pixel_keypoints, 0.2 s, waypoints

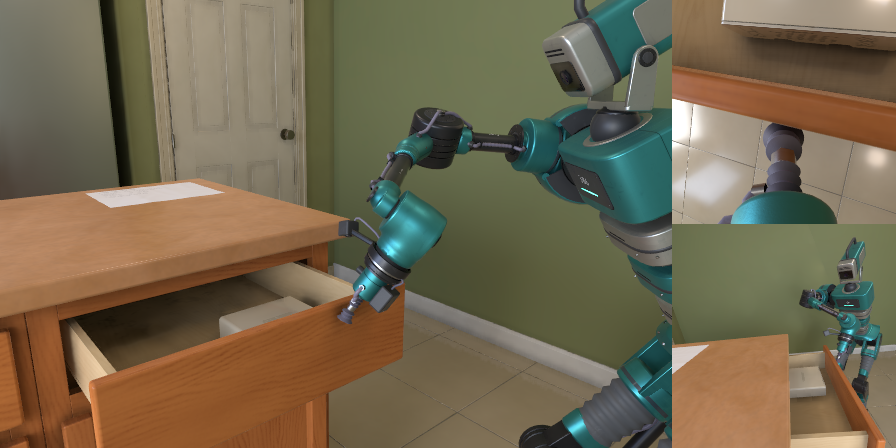R 9 144 772, -57 77 29, 46 0 89, 40. Camera 1156, 0 -97 -25

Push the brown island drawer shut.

R536555530477633545495624540
